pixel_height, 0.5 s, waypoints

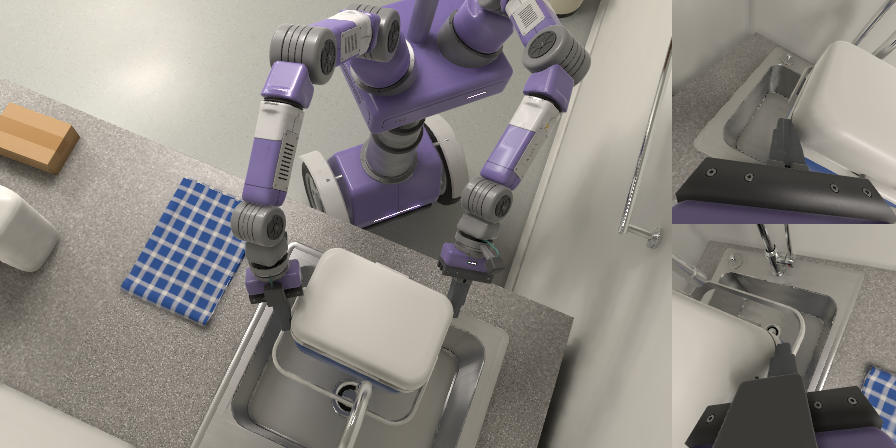R -35 1125 223, 20 80 -57, -98 13 -16, 0. L 282 1131 250, -19 61 -77, -98 -14 13, 0. Camera 1488, 5 94 35, 100 -5 0

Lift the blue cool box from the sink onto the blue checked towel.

R238285370498502497500 L394279366498508503501
